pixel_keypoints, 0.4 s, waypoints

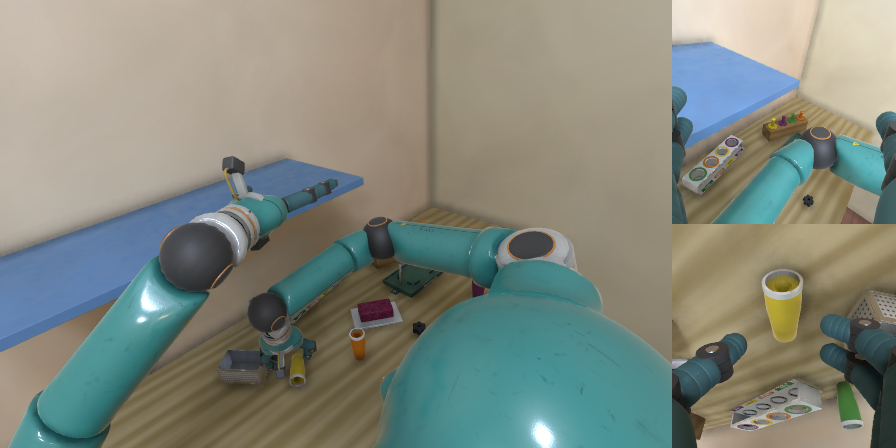R -105 314 846, 9 65 76, -98 18 -4, 51, tips 0 -35 145, 12 33 147, -12 33 147. L -80 -52 587, 28 -37 89, 93 -11 -34, 126, tips 0 75 145, 12 -74 147, -12 -74 147. Base. Camera 745, -12 -88 -45

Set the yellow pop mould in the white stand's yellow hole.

R449687537474710534443720533t500500500i500500500m500501500 L414490500
